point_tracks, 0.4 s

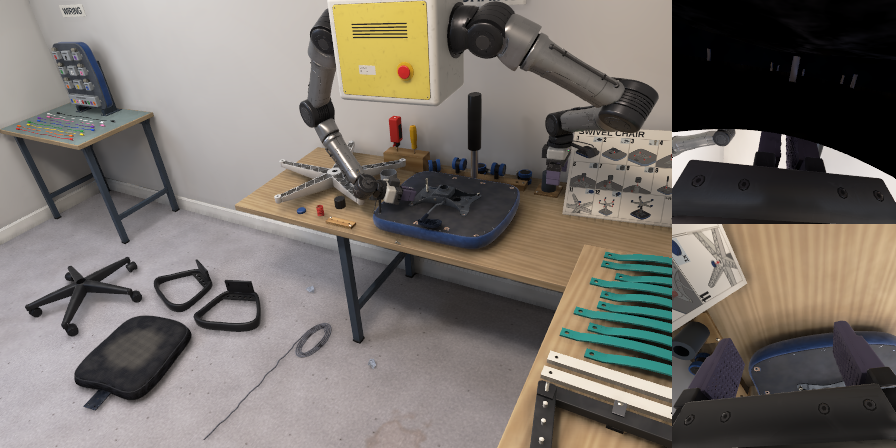R 710 -161 1634, 13 85 51, -54 50 -68, 90. L 270 -106 1828, 97 13 20, -11 -51 85, 10. Base. Camera 1640, -14 -84 -52
0: (559.3, 138.2, 1.572)
1: (559.9, 165.7, 1.671)
2: (551.6, 180.6, 1.596)
10: (378.2, 188.5, 1.804)
11: (409.1, 191.6, 1.841)
12: (411.0, 195.3, 1.815)
base: (0.000, 0.000, 0.000)

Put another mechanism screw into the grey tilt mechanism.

10: (378.5, 189.8, 1.805)
11: (409.4, 193.1, 1.841)
12: (411.1, 196.5, 1.818)
